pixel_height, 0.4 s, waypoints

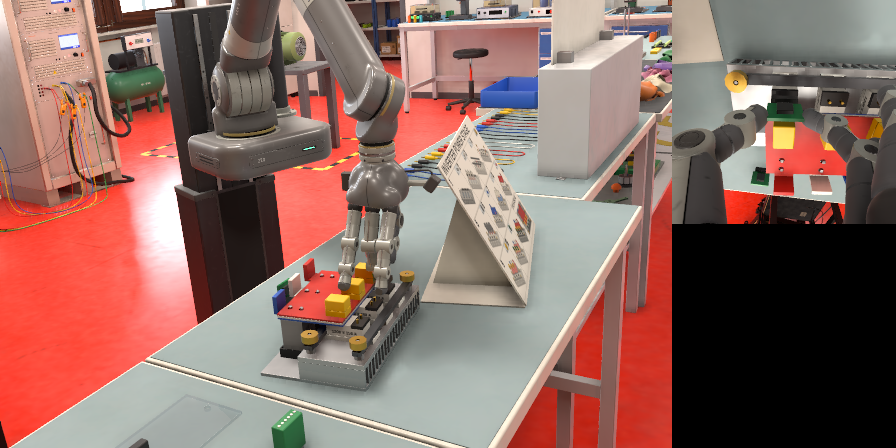R 42 478 1149, -1 100 0, -39 0 -92, 33, tips 0 -28 175, 30 99 175, 0 28 178, -30 106 172. Base. Camera 606, -3 34 94, 100 8 0

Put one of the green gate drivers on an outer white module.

R383261122500499500486t500519493i500500500m500468488r500503497 B500500500
